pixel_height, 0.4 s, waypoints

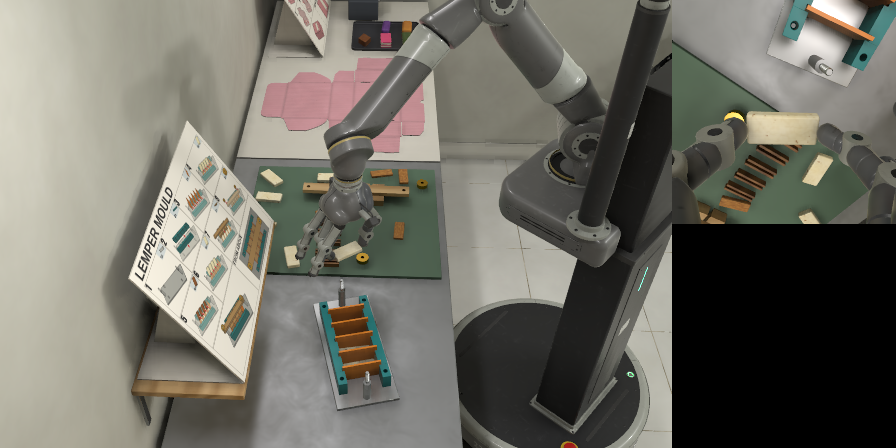R 3 1133 1158, -3 100 -1, -86 -3 -51, 61, tips 0 -44 176, 30 101 174, 0 40 178, -30 100 173. Base. Camera 1269, -1 68 74, 100 2 0

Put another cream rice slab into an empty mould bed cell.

R352296114500534499485t500505500i500500499m500493499r500501500 B500500500
